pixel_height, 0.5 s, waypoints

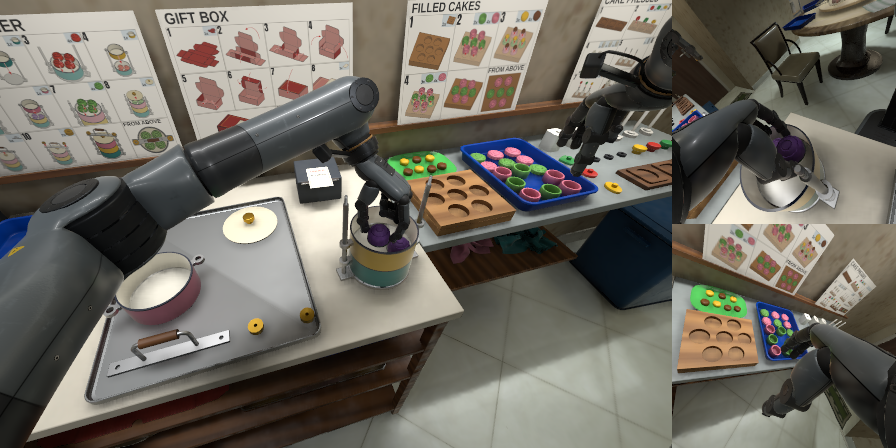R 411 250 442, 0 100 0, 40 0 92, 80, tips 17 -1 124, 28 95 125, 6 95 125, -13 40 67. L 83 376 381, -8 98 -18, -95 -3 30, 23, tips 17 -19 124, 26 -73 125, 6 -44 68, -13 -41 60. Base. Head -7 43. Camera 511, 0 69 73, 100 0 0

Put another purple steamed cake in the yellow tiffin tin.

R574152261500500500501t500500500i500500500m500500500r500500500 L377244094501501500485t501496499i500503499m500500500r500500500 B500500500
